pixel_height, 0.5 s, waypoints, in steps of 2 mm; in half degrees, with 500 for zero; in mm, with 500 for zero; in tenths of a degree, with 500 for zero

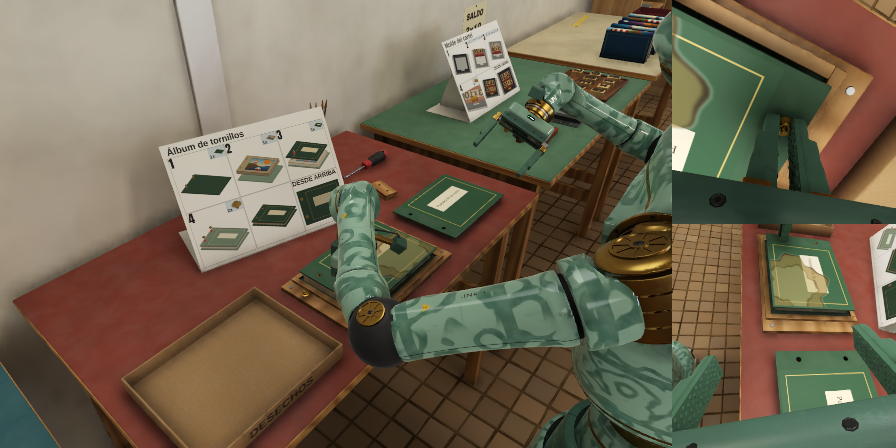R 359 525 1010, -69 55 -48, -71 -38 59, 110. L 16 678 737, -1 100 0, -47 0 -88, 10. Base. Camera 1554, -2 57 82, 100 3 0

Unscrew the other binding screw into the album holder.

R498155514500500500500 L355292434500406498490 B500500500
